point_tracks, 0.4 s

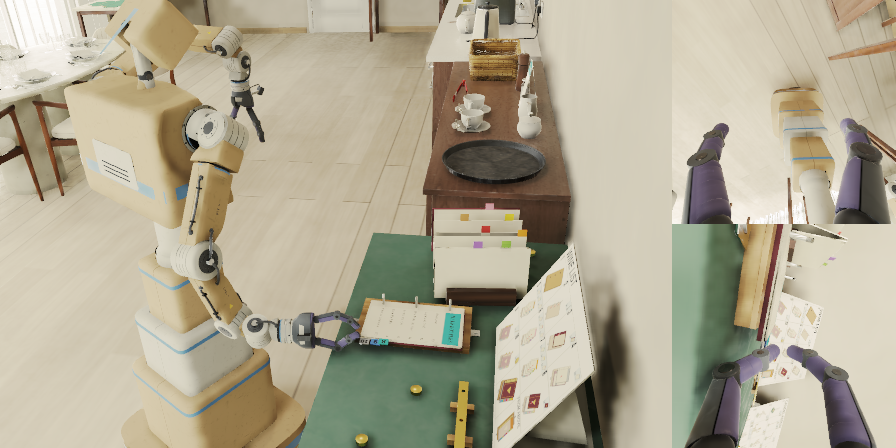R 43 256 1499, 100 -2 -7, -4 -95 -32, 7, tips 0 -13 146, 0 11 146. L -291 -295 2024, 6 87 48, 73 29 -61, 126, tips 0 75 146, 0 -74 147. Base. Camera 1007, -6 -87 -48
0: (303.5, 329.7, 1.507)
1: (353.2, 334.1, 1.503)
2: (352.8, 324.2, 1.494)
3: (0.000, -0.013, 0.146)
4: (0.000, 0.011, 0.146)
10: (240.9, 96.6, 1.966)
11: (260.4, 137.1, 1.979)
12: (231.4, 128.0, 2.069)
13: (0.000, 0.075, 0.146)
14: (0.000, -0.074, 0.147)
base: (0.000, 0.000, 0.000)

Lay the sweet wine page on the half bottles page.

0: (316.0, 303.1, 1.554)
1: (364.1, 308.5, 1.547)
2: (364.0, 297.8, 1.546)
3: (0.000, -0.012, 0.146)
10: (240.8, 96.6, 1.967)
11: (260.4, 137.0, 1.980)
12: (231.4, 128.0, 2.070)
